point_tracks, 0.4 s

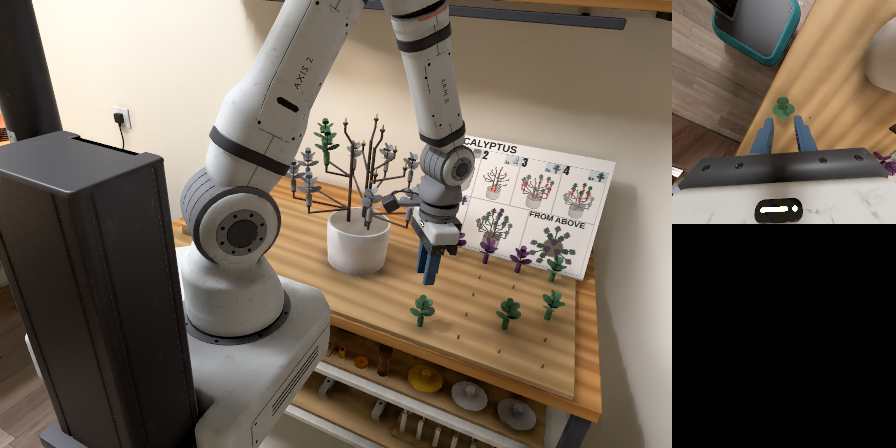R 170 92 848, -6 88 47, -15 -48 87, 29. Base. Camera 1466, 5 -88 -48
0: (435.4, 215.6, 0.791)
1: (429.0, 279.2, 0.826)
2: (420.5, 264.5, 0.869)
base: (0.000, 0.000, 0.000)

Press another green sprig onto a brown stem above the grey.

0: (435.4, 232.0, 0.806)
1: (429.6, 293.8, 0.842)
2: (421.3, 278.6, 0.884)
